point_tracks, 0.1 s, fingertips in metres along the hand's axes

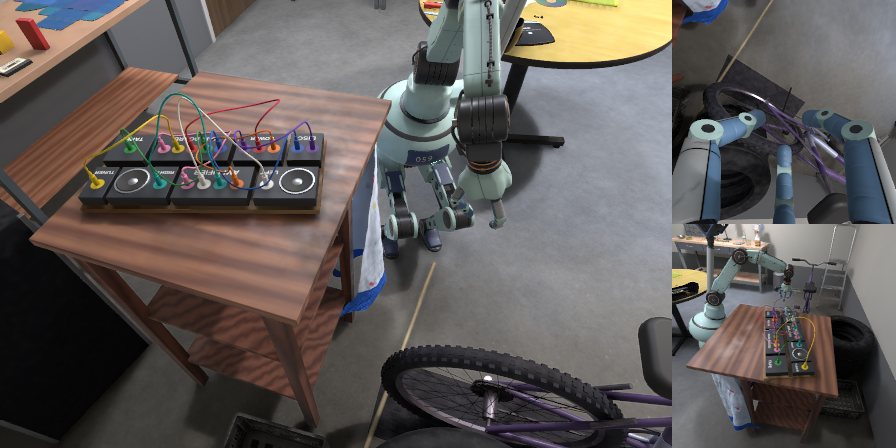R 315 -26 839, 31 57 76, 93 1 -38, 46, tips 0 -31 147, 27 16 147, -27 16 147. Base. Camera 1478, -5 -63 -77
0: (483.4, 172.8, 0.747)
1: (468.0, 210.8, 0.851)
2: (501.7, 210.7, 0.826)
3 thumb: (0.000, -0.031, 0.147)
4 index: (0.027, 0.016, 0.147)
5 middle: (-0.027, 0.016, 0.147)
base: (0.000, 0.000, 0.000)

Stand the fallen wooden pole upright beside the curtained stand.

0: (476.7, 184.0, 0.794)
1: (461.8, 215.0, 0.903)
2: (494.0, 216.6, 0.877)
3 thumb: (0.000, -0.032, 0.146)
4 index: (0.028, 0.016, 0.147)
